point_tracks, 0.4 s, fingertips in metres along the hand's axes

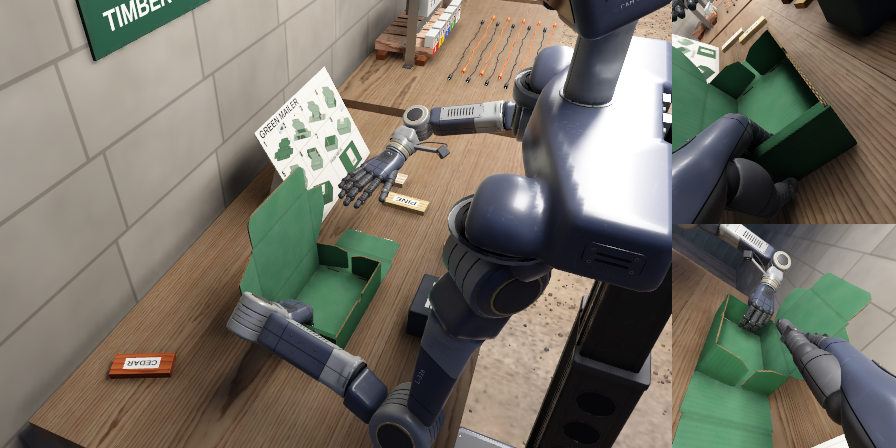R 88 -41 1311, -27 91 32, -60 10 -79, 27, tips 61 100 76, 25 136 106, 4 148 107, -17 143 99, -40 122 85. L -73 245 1128, 3 75 67, -42 61 -67, 4, tips 15 -38 123, 20 -57 125, 4 -57 124, -12 -59 120, -27 -59 109. Base. Camera 1767, -1 -78 -63
0: (387.2, 158.1, 1.273)
1: (377.2, 204.9, 1.330)
2: (366.5, 206.3, 1.292)
3 thumb: (0.061, 0.100, 0.076)
4 index: (0.025, 0.136, 0.106)
5 middle: (0.004, 0.148, 0.107)
6 ring: (-0.017, 0.143, 0.099)
7 little: (-0.040, 0.122, 0.085)
10: (295.0, 304.4, 1.048)
11: (296.7, 346.7, 1.120)
12: (302.1, 337.8, 1.136)
13 thumb: (0.015, -0.038, 0.123)
14 index: (0.020, -0.057, 0.125)
15 middle: (0.004, -0.057, 0.124)
16 ring: (-0.012, -0.059, 0.120)
17 little: (-0.027, -0.059, 0.109)
base: (0.000, 0.000, 0.000)

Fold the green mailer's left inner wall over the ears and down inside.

0: (387.2, 158.2, 1.273)
1: (381.8, 204.4, 1.346)
2: (361.5, 207.1, 1.276)
3 thumb: (0.018, -0.011, 0.123)
4 index: (0.015, 0.106, 0.124)
5 middle: (0.006, 0.043, 0.079)
6 ring: (-0.010, 0.040, 0.069)
7 little: (-0.022, 0.039, 0.063)
10: (295.0, 304.6, 1.049)
11: (297.2, 346.0, 1.122)
12: (301.7, 338.7, 1.135)
13 thumb: (0.017, -0.058, 0.115)
14 index: (0.020, -0.043, 0.120)
15 middle: (0.005, -0.051, 0.121)
base: (0.000, 0.000, 0.001)
